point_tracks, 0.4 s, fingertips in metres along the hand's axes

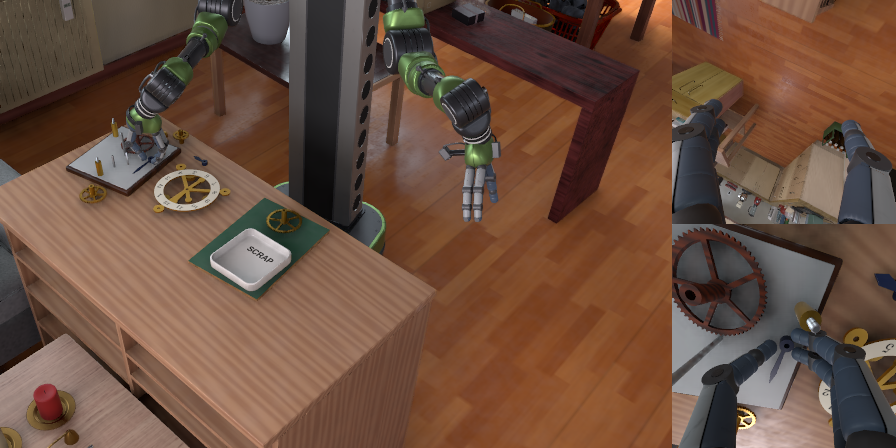R -498 -181 2020, -4 74 67, 99 12 -8, 15, tips 0 -16 145, 12 16 147, -12 15 146. L 309 -40 1586, 11 96 25, 47 -28 84, 126, tips 0 75 145, 12 -74 147, -12 -74 147. Base. Camera 2073, 4 -74 -67
0: (142.6, 117.7, 1.939)
1: (142.1, 154.4, 2.021)
2: (154.9, 155.9, 2.018)
3 thumb: (0.000, -0.016, 0.145)
4 index: (0.012, 0.016, 0.147)
5 middle: (-0.012, 0.015, 0.146)
10: (478.8, 147.6, 1.555)
11: (492.8, 195.4, 1.647)
12: (471.5, 213.2, 1.524)
13 thumb: (0.000, 0.075, 0.145)
14 index: (0.012, -0.074, 0.147)
15 middle: (-0.012, -0.074, 0.147)
base: (0.000, 0.000, 0.000)

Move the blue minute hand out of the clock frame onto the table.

0: (142.8, 118.7, 1.941)
1: (144.9, 155.6, 2.023)
2: (152.8, 156.5, 2.021)
3 thumb: (0.000, -0.009, 0.145)
4 index: (0.012, 0.007, 0.147)
5 middle: (-0.012, 0.008, 0.147)
10: (478.6, 147.9, 1.555)
11: (492.6, 195.7, 1.646)
12: (471.3, 213.6, 1.524)
